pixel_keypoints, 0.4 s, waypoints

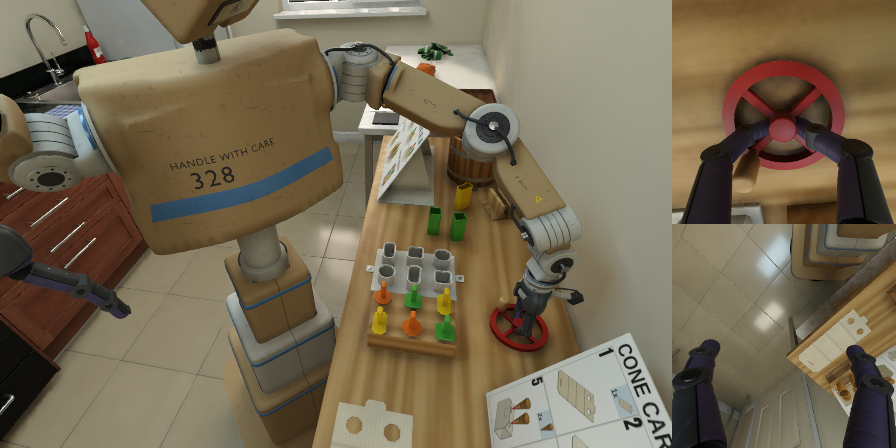R -301 118 364, 6 76 65, 87 -36 34, 126, tips 0 -74 146, 0 74 147. L 424 232 829, 7 76 65, -28 64 -71, 19, tips 0 17 145, 0 -19 145. Base. Camera 760, -6 -76 -65

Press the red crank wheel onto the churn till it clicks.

R128549500i500500500 L700587476684644484683631472t500464477i500550462 B500500500
